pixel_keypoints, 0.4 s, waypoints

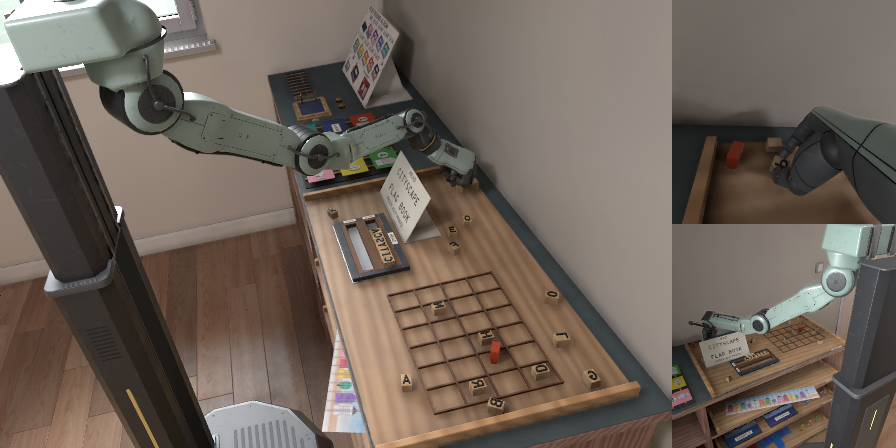R 355 -120 1675, 20 62 75, 93 12 -35, 5, tips 19 39 148, 21 73 150, 8 53 79, -13 50 71. Base. Camera 1802, -12 -80 -58

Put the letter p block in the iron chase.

R618368482618415482623415483t502510498i502490496m500501497r500500498 B500500500
